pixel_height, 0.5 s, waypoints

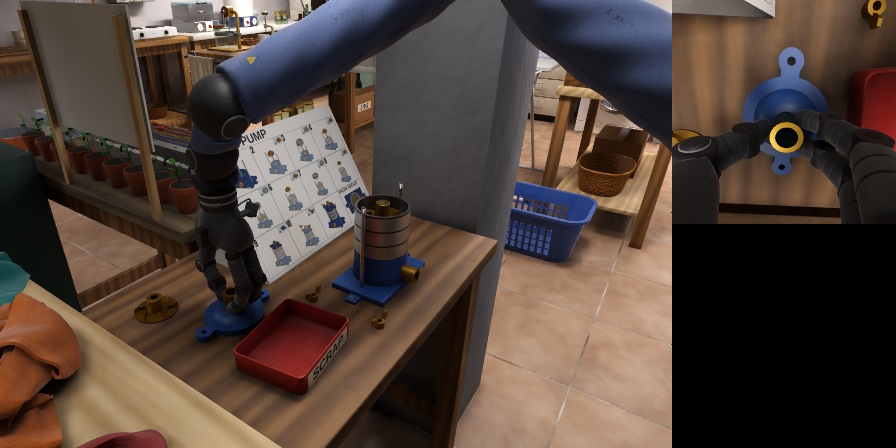R -191 503 699, 0 100 0, 81 0 -58, 21, tips 0 -23 176, 15 22 178, -15 20 178. Base. Camera 554, 0 46 89, 100 1 0

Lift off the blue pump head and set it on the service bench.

R229283075500500500523t500489500i500512500m500514500 B500500500
